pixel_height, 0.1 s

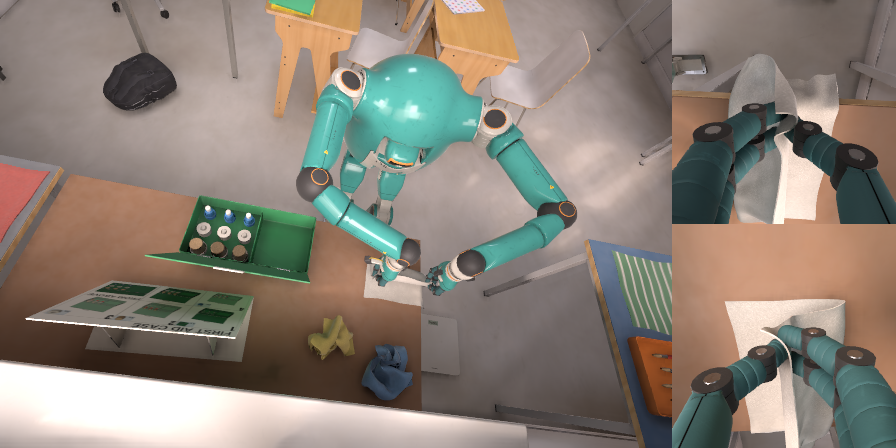R 323 954 290, -1 100 1, 12 -1 99, 0, tips 0 -4 146, 12 4 147, -12 5 147. L 508 957 269, 0 100 1, -12 1 -99, 0, tips 0 5 147, 12 -4 148, -12 -5 148. Base. Camera 1028, 17 89 43, 98 -18 0

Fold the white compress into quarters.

R377275073499500500500t500518490i500484493m500487493 L430284070499500500500t500481490i500516492m500515493 B500500500
